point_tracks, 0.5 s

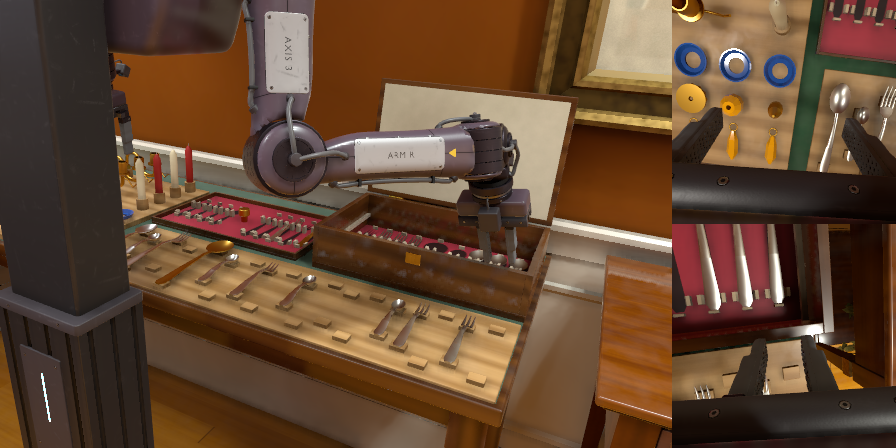R 286 54 948, 25 84 49, 88 2 -48, 30. L -511 -180 1212, -3 87 49, 91 24 -35, 110. Base. Camera 495, 5 -93 -36
0: (491.2, 194.4, 0.890)
1: (484.0, 253.1, 0.960)
2: (513.5, 254.4, 0.936)
10: (96.6, 89.1, 1.153)
11: (128.9, 147.8, 1.189)
12: (84.8, 137.1, 1.235)
base: (0.000, 0.000, 0.000)

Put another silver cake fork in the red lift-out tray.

0: (475.2, 228.5, 0.823)
1: (456.7, 291.2, 0.888)
2: (488.1, 297.2, 0.867)
10: (96.8, 89.2, 1.154)
11: (129.0, 147.8, 1.190)
12: (85.0, 137.2, 1.236)
